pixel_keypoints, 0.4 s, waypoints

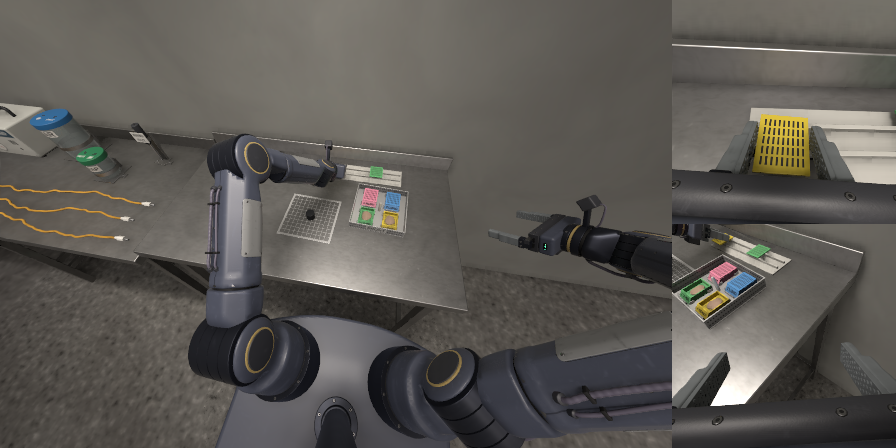R 465 0 604, -42 -25 87, 86 -43 29, 110. L 1 -236 921, 21 -33 92, 97 21 -15, 51. Base. Camera 655, 0 -57 -82

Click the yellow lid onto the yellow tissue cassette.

R729518500 L497405404512403417497400416 B500500500
